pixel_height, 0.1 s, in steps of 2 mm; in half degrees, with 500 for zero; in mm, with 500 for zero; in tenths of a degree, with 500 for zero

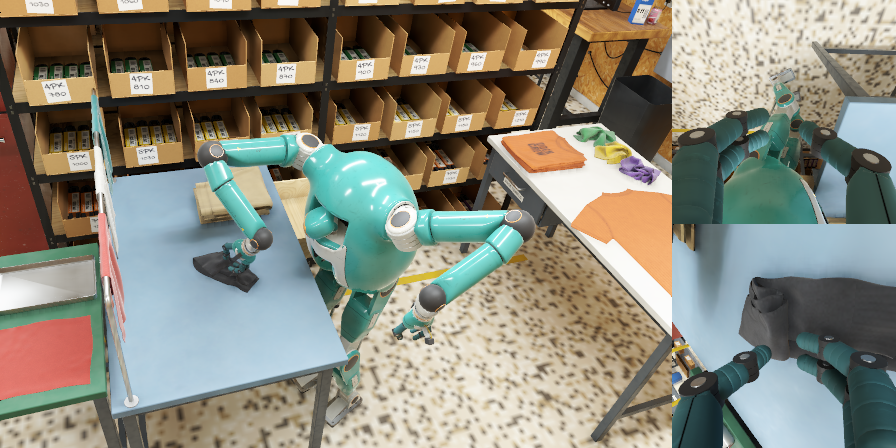R -224 1406 1401, -48 81 34, 67 59 -45, 23, tips 0 -20 145, 12 19 146, -12 19 146. L 343 1318 1062, -8 97 25, -95 0 -31, 27, tips 0 23 146, 12 -21 147, -12 -21 147. Base. Camera 2279, 6 65 76, 100 -10 0

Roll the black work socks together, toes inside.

R230257445493501491499t500499500i500500500m500500501 L407334481500500500500i500500500m500500500
